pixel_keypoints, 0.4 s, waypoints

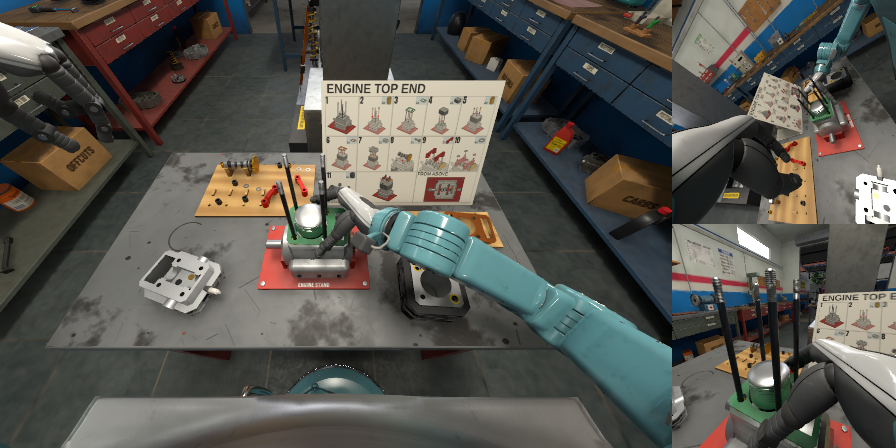R -34 -1 440, -72 37 59, -9 -89 44, 96, tips 16 -13 123, 21 103 125, 4 106 125. L -315 -109 281, 0 58 82, -87 41 -29, 11, tips 15 -28 125, 15 -65 126, 6 -43 74. Base. Head 0 55. Camera 495, 0 -57 -82

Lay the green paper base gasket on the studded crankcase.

R530456490482537492479459491t500500500i501502499m500500500 L126172498232375496266362501t500500500i500500500m500500500 B500500500 E499500
